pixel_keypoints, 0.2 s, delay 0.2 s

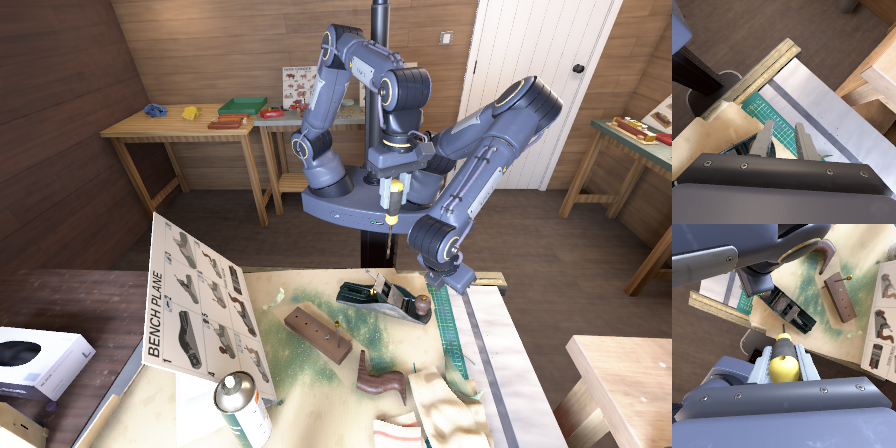R 124 -53 667, 2 81 59, -91 25 -32, 32. L 270 141 714, 44 51 74, 57 48 -67, 30. Base. Camera 670, -5 -80 -59

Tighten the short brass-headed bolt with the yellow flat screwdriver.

R601425447596500448588504465 L628580462630593514607587486 B500500500
